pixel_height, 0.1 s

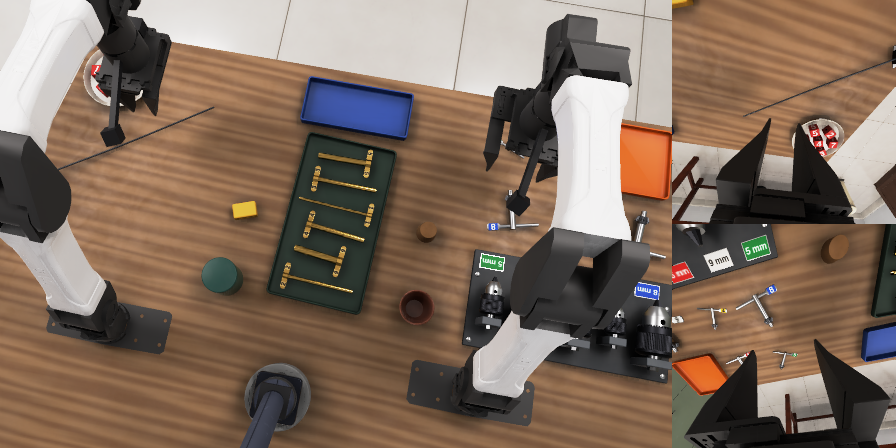R 269 824 261, -1 100 0, -97 -1 23, 75. L -308 832 369, -1 100 2, -98 -1 18, 33. Camera 943, 0 98 21, 100 0 0

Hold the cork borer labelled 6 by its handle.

L151114104498501500495
